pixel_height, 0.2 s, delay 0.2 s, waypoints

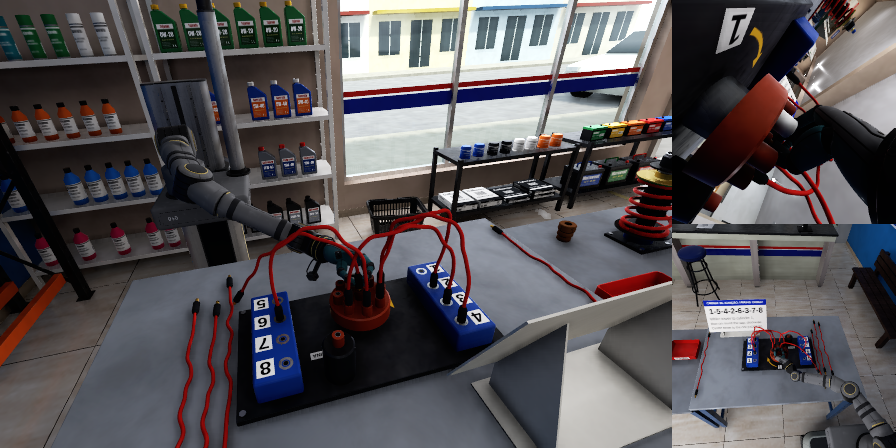R 25 422 518, 16 4 -99, 98 -12 16, 10, tips 9 28 103, 18 50 105, 3 51 106. Base. Camera 531, -2 48 88, 100 5 0

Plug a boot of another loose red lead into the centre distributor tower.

R357285098501500499490t506524490i499483492m501489495 B500500500
